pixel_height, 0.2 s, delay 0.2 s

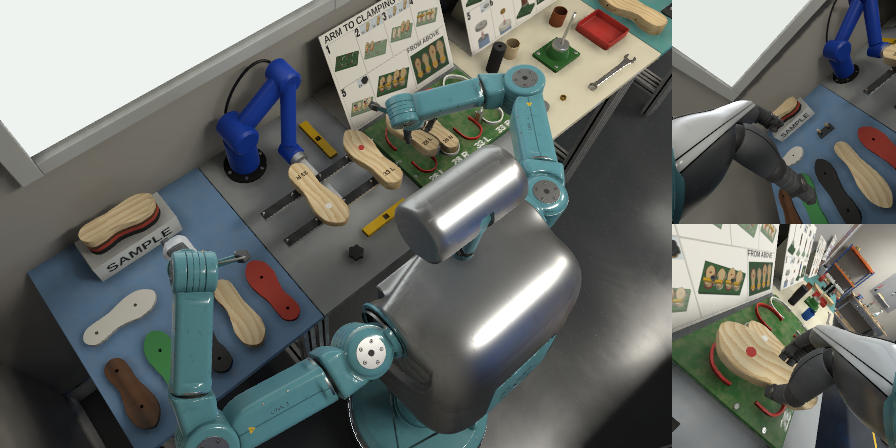R 214 1233 958, -1 100 0, 71 0 70, 38, tips 16 20 124, 22 73 125, 4 73 125. L -280 1013 456, 0 100 0, 64 0 -77, 96, tips 15 12 123, 21 -106 124, 4 -106 125. Base. Camera 1345, 0 88 48, 100 0 0

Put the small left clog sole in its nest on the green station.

R416137093500511500485t504540485i498472491m500485495 L192270331 B500500500
